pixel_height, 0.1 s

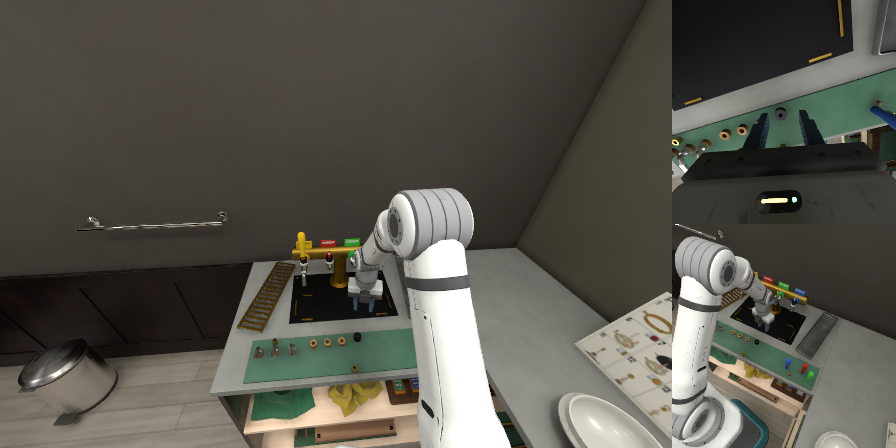R 97 675 522, 0 100 1, 99 0 -14, 42. Base. Camera 806, 0 53 85, 100 0 0

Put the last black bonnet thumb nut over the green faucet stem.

R359318101499465500500 B500500500
